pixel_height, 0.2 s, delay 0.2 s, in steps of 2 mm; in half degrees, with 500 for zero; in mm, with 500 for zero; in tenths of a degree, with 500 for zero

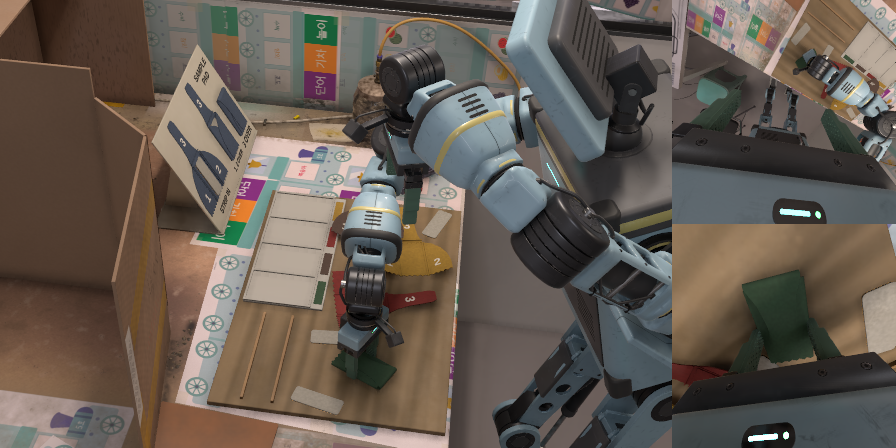R 90 1465 1282, 1 100 -1, -57 0 -82, 59. L 124 925 1154, 0 100 0, -16 0 99, 110. Base. Camera 2251, 2 65 76, 100 -3 0

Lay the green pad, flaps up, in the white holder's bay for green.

R361353404500503500496 L400190663 B500500500
